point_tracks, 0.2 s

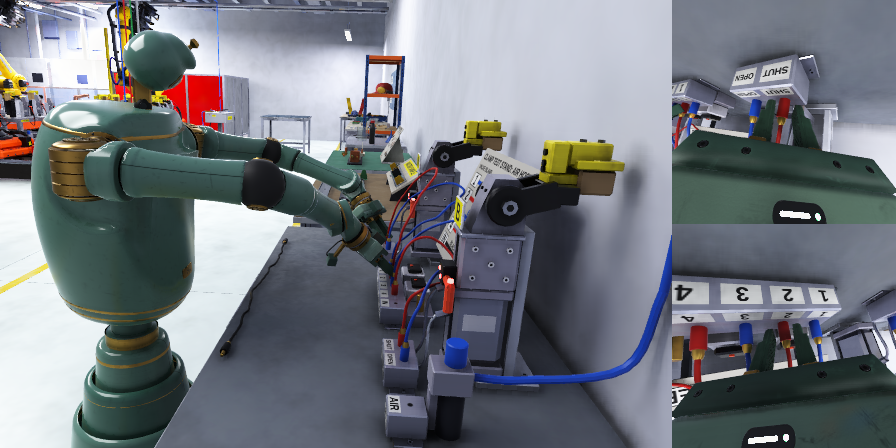R 135 118 1188, 63 64 45, -36 -27 89, 25. L 156 41 1473, 53 82 -23, 63 -19 75, 25. Base. Camera 494, 3 -96 -27
0: (359.7, 240.1, 1.134)
1: (392.4, 272.6, 1.168)
2: (384.1, 266.2, 1.208)
10: (364.0, 205.2, 1.500)
11: (388.4, 234.6, 1.489)
12: (380.6, 237.6, 1.456)
base: (0.000, 0.000, 0.000)

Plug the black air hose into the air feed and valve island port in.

0: (354.5, 232.8, 1.122)
1: (387.0, 266.5, 1.156)
2: (378.5, 260.6, 1.196)
10: (360.9, 198.9, 1.502)
11: (384.5, 228.8, 1.493)
12: (376.4, 231.9, 1.460)
